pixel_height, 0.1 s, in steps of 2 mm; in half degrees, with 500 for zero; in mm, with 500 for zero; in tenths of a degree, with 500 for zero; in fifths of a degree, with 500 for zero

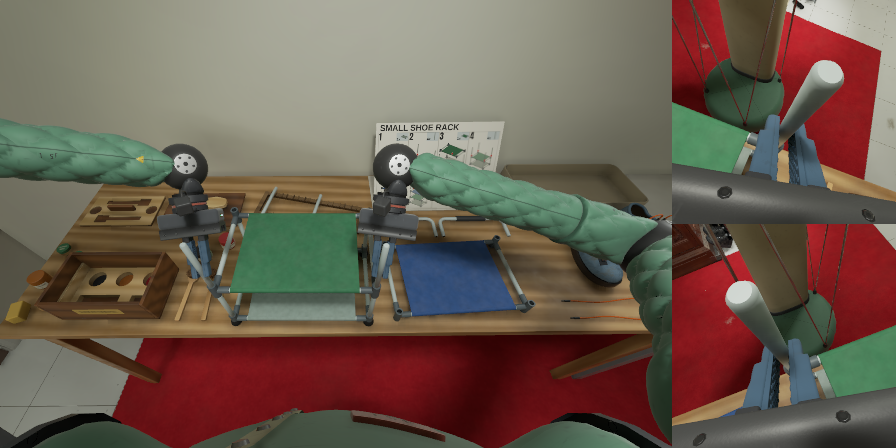R 90 508 293, -13 71 -69, -98 -1 17, 10. L -271 509 293, 12 70 -70, -98 0 -17, 10. Base. Head 0 50. Camera 1558, 0 77 63, 100 0 0

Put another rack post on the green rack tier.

R379271522500500500490 L202271522501500500490 B500500500 E500500
